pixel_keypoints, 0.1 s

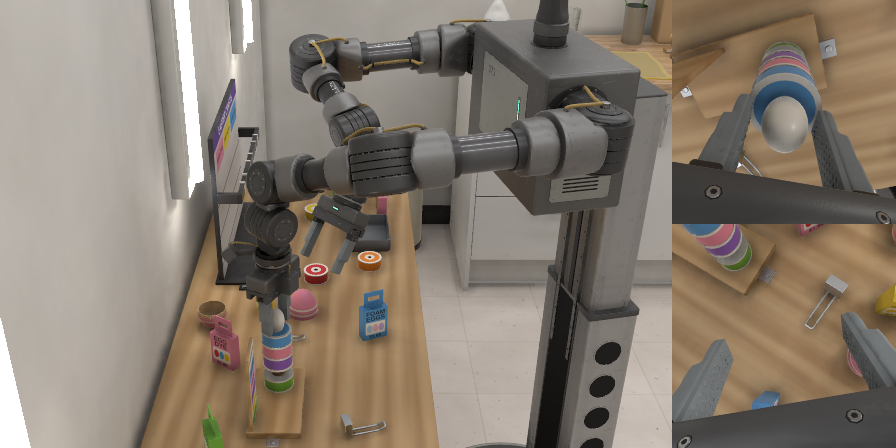R -29 71 1754, -41 91 7, -66 -35 66, 84. L -113 181 1615, 1 88 48, 50 -41 76, 46. Camera 1089, -1 -88 -47

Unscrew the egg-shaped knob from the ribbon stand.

R509470500 L437561500455634494423650507
